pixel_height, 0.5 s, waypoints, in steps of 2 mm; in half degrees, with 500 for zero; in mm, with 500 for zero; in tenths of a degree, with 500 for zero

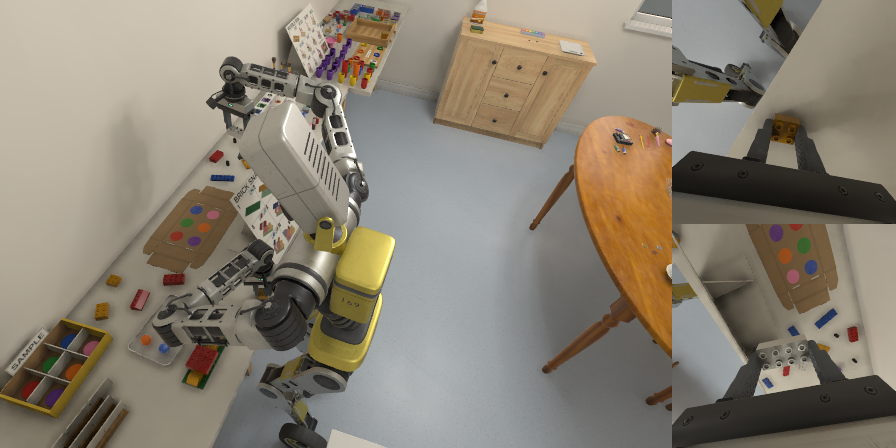R -253 769 1091, 0 100 0, -89 0 46, 62. L -129 1092 672, 0 100 0, -100 0 -9, 30. Base. Camera 1892, 7 74 67, 100 -10 0

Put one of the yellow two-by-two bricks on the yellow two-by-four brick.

R237129562500499500490 L246296426500517500490 B500500500
